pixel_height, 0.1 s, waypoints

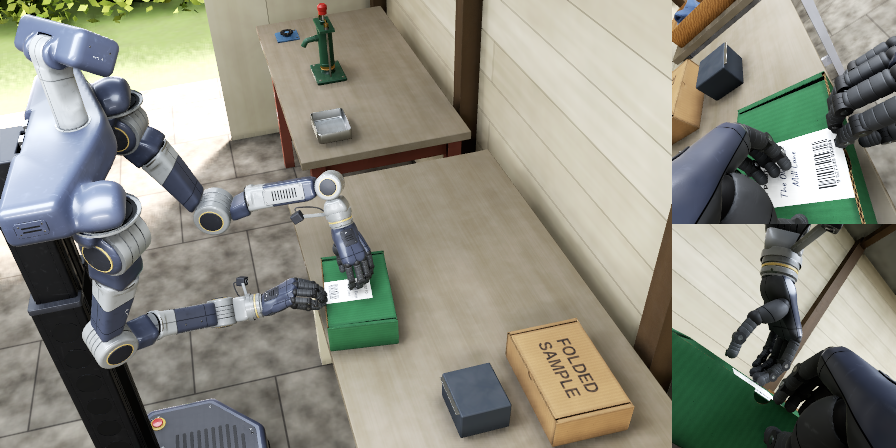R -142 1241 1260, 85 52 6, 52 -85 4, 22, tips 15 28 124, 21 65 126, 4 65 126, -12 66 121, -27 68 110. L -68 1215 1313, -4 99 10, -42 -11 90, 46, tips 15 -17 124, 21 -77 125, 4 -78 125, -12 -77 122, -27 -80 109. Base. Camera 1314, -5 62 78, 100 8 0

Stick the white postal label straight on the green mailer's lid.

R318302066500499501498t500500500i501498499m500498500r500500500l500500500 L346279088500500500499t500500500i499500500m500501500r500500500l500500500 B500500500
